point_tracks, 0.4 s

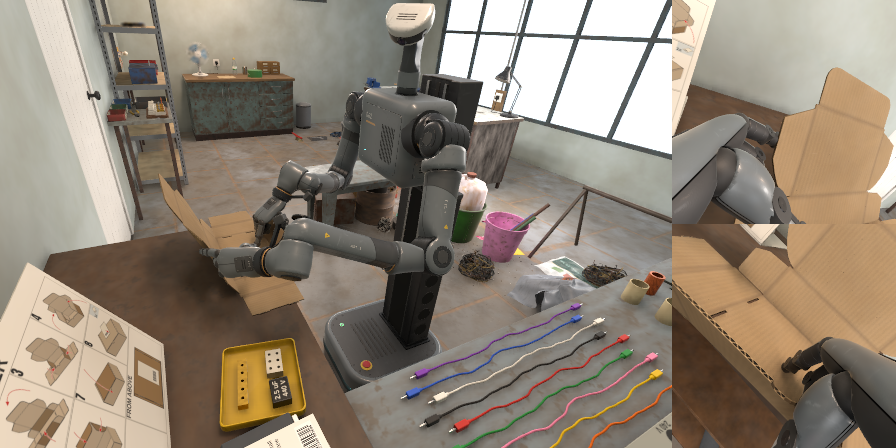R -213 49 1107, -4 87 49, -78 29 -56, 71, tips 17 -13 122, 29 105 124, 6 44 75, -13 40 67. L -261 68 838, -40 -5 91, 91 -17 39, 71, tips 17 13 122, 29 -106 123, 6 -44 75, -13 -40 67. Base. Camera 614, 4 -87 -49
0: (266.7, 204.9, 1.048)
1: (281.2, 233.9, 1.133)
2: (256.3, 242.6, 1.082)
3: (0.017, -0.013, 0.122)
4: (0.029, 0.105, 0.124)
5: (0.006, 0.044, 0.075)
6: (-0.013, 0.040, 0.067)
10: (234.9, 258.1, 0.729)
11: (247.0, 247.2, 0.856)
12: (208.7, 254.7, 0.820)
13: (0.017, 0.013, 0.122)
14: (0.029, -0.106, 0.123)
15: (0.006, -0.044, 0.075)
16: (-0.013, -0.040, 0.067)
base: (0.000, 0.000, 0.000)

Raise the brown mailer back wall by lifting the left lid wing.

0: (266.3, 207.4, 1.050)
1: (281.5, 235.3, 1.137)
2: (257.3, 244.7, 1.088)
3: (0.017, -0.012, 0.122)
4: (0.029, 0.103, 0.124)
5: (0.006, 0.044, 0.076)
10: (269.7, 242.7, 0.754)
11: (276.6, 234.1, 0.882)
12: (240.7, 240.7, 0.847)
14: (0.029, -0.106, 0.124)
15: (0.006, -0.044, 0.076)
